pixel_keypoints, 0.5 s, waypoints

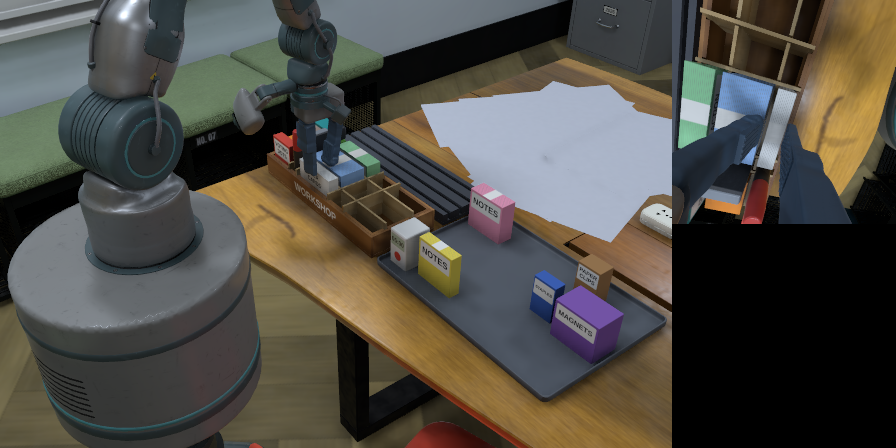R -43 -108 1377, 2 81 58, -83 34 -44, 26. Base. Camera 1556, -3 -81 -58

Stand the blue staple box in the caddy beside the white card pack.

R475306484488390485466401484 B500500500
